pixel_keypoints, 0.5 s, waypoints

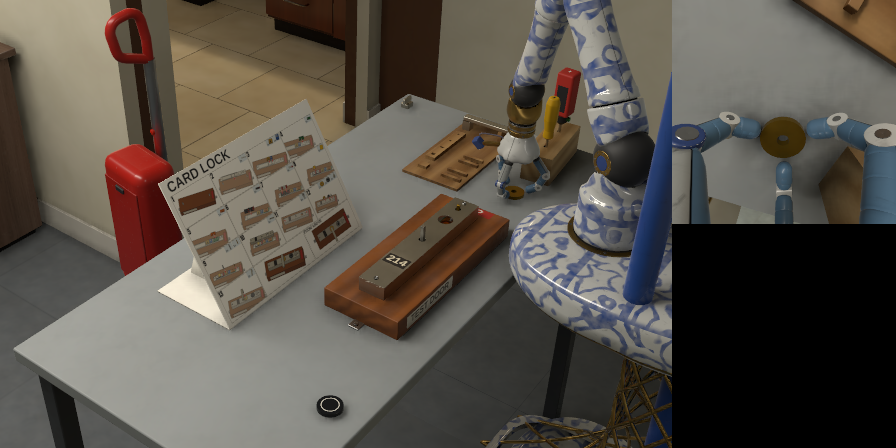R 403 -77 2140, -1 83 56, 64 -43 64, 51, tips 0 -34 135, 29 16 135, -29 17 134. Base. Camera 1151, 0 -83 -56

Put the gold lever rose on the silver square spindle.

R681384502667462504682445501t500505498i497498497m504497498 B500500500
